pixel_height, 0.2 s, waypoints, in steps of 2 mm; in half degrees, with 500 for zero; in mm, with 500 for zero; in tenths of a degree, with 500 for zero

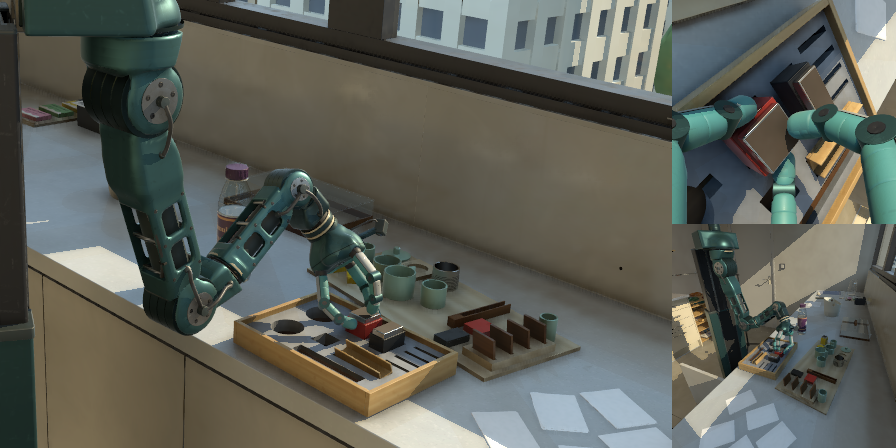R 102 723 1541, 51 70 -49, -36 -35 -87, 33, tips 0 -31 152, 10 6 145, -28 16 152. Base. Camera 1663, 2 35 94, 100 -7 0

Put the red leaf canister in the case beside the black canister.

R367313468500500500485t500515494i500500500m519489492 B500500500
